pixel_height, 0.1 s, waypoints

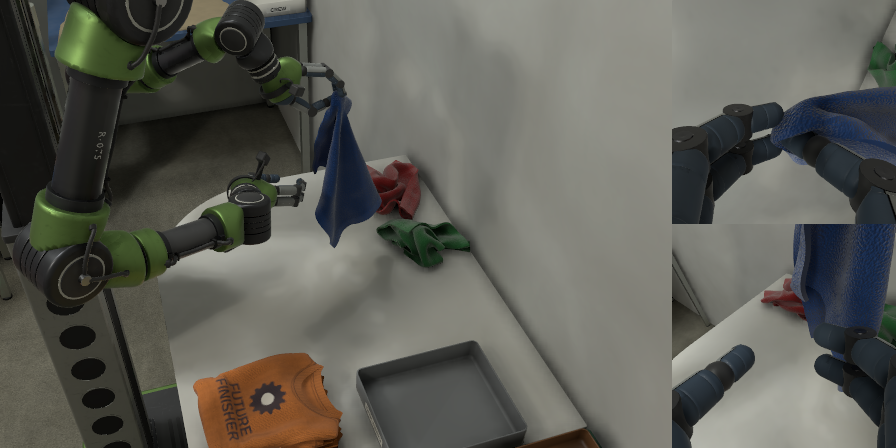R -97 896 1166, 48 40 78, 85 0 -52, 39, tips 0 -28 146, 12 28 147, -12 28 147. L 3 734 1239, 87 42 27, -34 89 -29, 0, tips 0 6 142, 12 -9 145, -12 -8 144. Base. Camera 1152, 0 65 76, 100 0 0

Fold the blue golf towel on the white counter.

R283182255502499499499t500500500i500499500m500500500 L335094417500500501500t500478486i500520490m500518491 B501501500
